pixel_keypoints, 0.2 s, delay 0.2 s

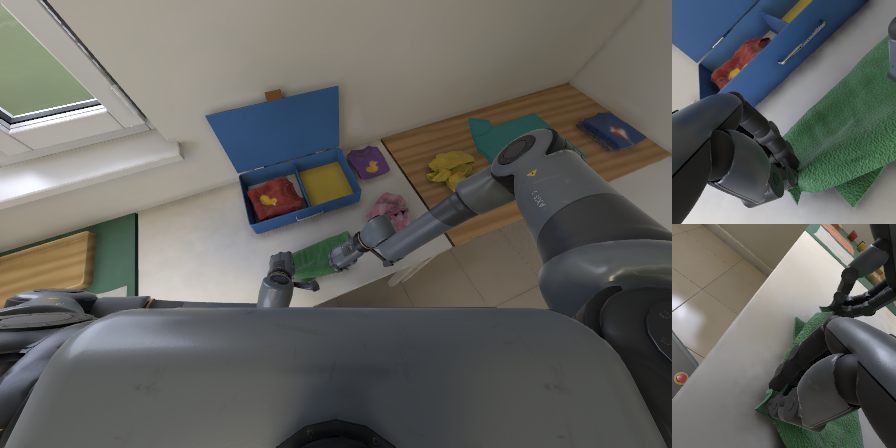R 22 147 773, -4 46 89, -95 27 -19, 3, tips 16 36 124, 24 55 125, 6 54 125, -13 55 121. L -148 153 729, -1 46 89, 25 86 -44, 0, tips 17 -41 123, 24 -53 124, 6 -53 125, -13 -47 121. Base. Head 0 63. Camera 775, 0 -45 -89

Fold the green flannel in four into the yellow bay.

R508545503506561501503563504t501511497i499491498m500495500r501493500 L447551500t504472486i499516493m500510495r499499500
